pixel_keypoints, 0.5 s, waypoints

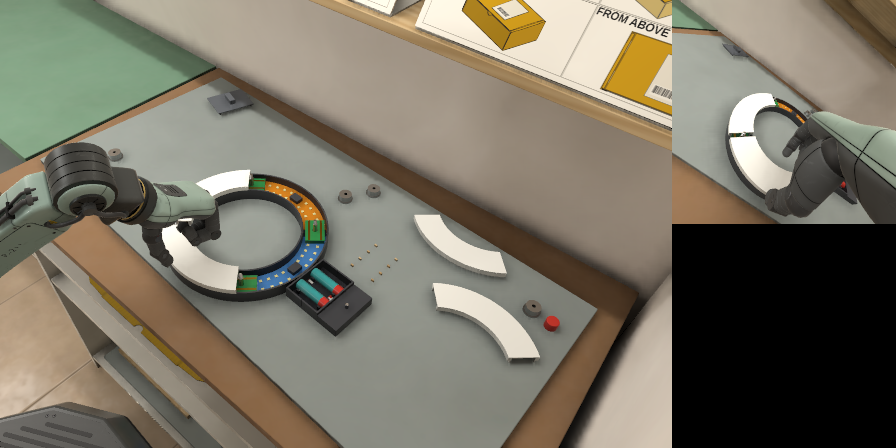R -245 33 872, -5 69 72, 68 -51 53, 37, tips 19 18 149, 20 95 150, 8 52 89, -13 48 80. Base. Camera 1510, 5 -69 -72

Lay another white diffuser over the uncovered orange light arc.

R338448500337542502364516499t500500500i500500500m500500500r500500500 B491500529
